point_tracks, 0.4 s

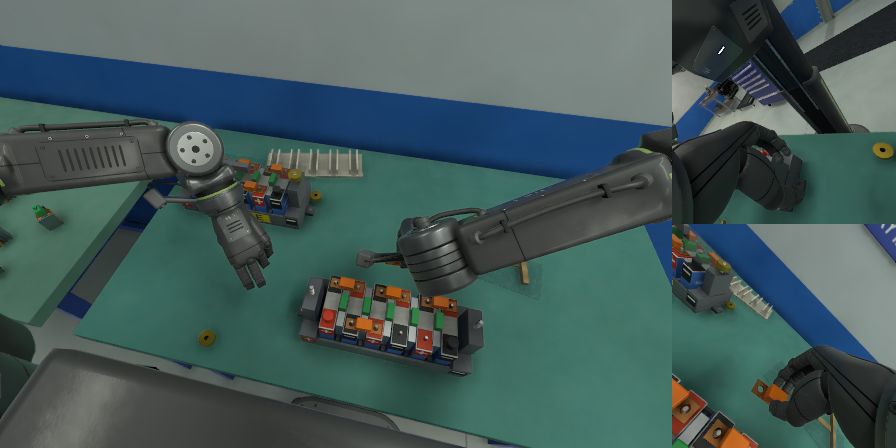R 118 56 531, 1 57 82, 20 -80 56, 13, tips 12 26 104, 20 51 105, 5 52 105, -8 36 47, -18 35 43. L -144 74 498, 0 58 82, -54 -69 49, 38, tips 12 -14 104, 20 -65 105, 5 -64 106, -8 -34 55, -18 -32 50. Base. Head 12 55. Camera 1467, 0 -57 -82
0: (417.7, 214.1, 0.433)
1: (402.2, 263.8, 0.522)
2: (403.6, 247.2, 0.541)
3: (0.012, 0.026, 0.104)
4: (0.020, 0.051, 0.105)
5: (0.005, 0.052, 0.105)
6: (-0.008, 0.036, 0.047)
7: (-0.018, 0.035, 0.043)
10: (225.1, 226.6, 0.400)
11: (240.0, 255.2, 0.512)
12: (254.1, 282.0, 0.484)
13: (0.012, -0.014, 0.104)
14: (0.020, -0.065, 0.105)
15: (0.005, -0.064, 0.106)
16: (-0.008, -0.034, 0.055)
17: (-0.018, -0.032, 0.050)
base: (0.000, 0.000, 0.000)
head: (0.210, 0.959)

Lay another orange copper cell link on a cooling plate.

0: (417.7, 213.7, 0.434)
1: (402.5, 260.1, 0.526)
2: (403.4, 250.1, 0.538)
3: (0.014, 0.039, 0.100)
4: (0.019, 0.045, 0.103)
5: (0.005, 0.047, 0.103)
6: (-0.008, 0.035, 0.047)
10: (225.6, 226.2, 0.400)
11: (240.2, 254.9, 0.512)
12: (254.3, 281.7, 0.484)
base: (-0.092, -0.030, 0.000)
head: (0.213, 0.959)
